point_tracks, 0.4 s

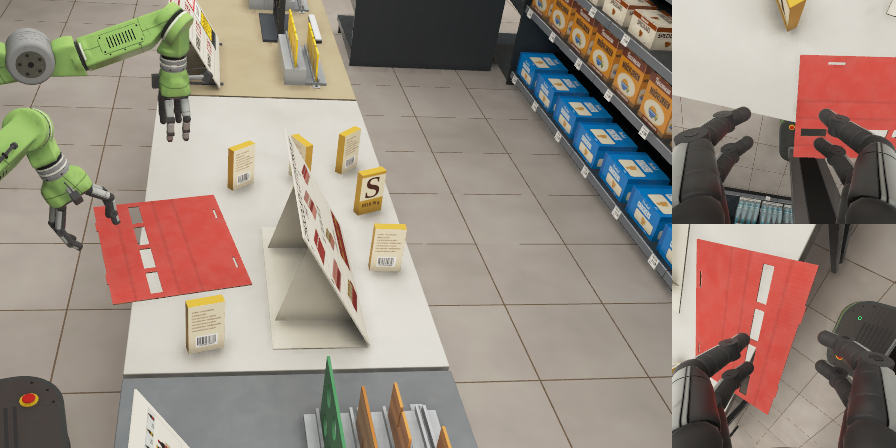R -497 8 1629, 28 73 63, -76 57 -32, 72, tips 18 -44 147, 18 44 147, -18 44 147, -18 -44 147. L -383 -230 1885, -10 83 55, 34 55 -77, 72, tips 18 45 147, 18 -43 147, -18 -43 147, -18 43 147. Base. Camera 1864, 9 -83 -55
0: (62.6, 182.6, 1.554)
1: (110.9, 214.3, 1.643)
2: (72.5, 240.0, 1.614)
3: (0.018, -0.044, 0.147)
4: (0.018, 0.044, 0.147)
5: (-0.018, 0.044, 0.147)
6: (-0.018, -0.044, 0.147)
10: (172.5, 78.6, 1.820)
11: (177.0, 134.7, 1.850)
12: (169.8, 117.1, 1.921)
13: (0.018, 0.045, 0.147)
14: (0.018, -0.043, 0.147)
15: (-0.018, -0.043, 0.147)
16: (-0.018, 0.043, 0.147)
base: (0.000, 0.000, 0.000)

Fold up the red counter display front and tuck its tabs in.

0: (37.9, 206.7, 1.596)
1: (93.2, 217.2, 1.693)
2: (79.1, 254.6, 1.646)
4: (0.018, 0.045, 0.147)
5: (-0.018, 0.045, 0.147)
10: (173.1, 79.0, 1.820)
11: (177.5, 135.1, 1.850)
12: (170.3, 117.4, 1.921)
13: (0.018, 0.044, 0.147)
14: (0.018, -0.044, 0.147)
15: (-0.018, -0.044, 0.147)
16: (-0.018, 0.044, 0.147)
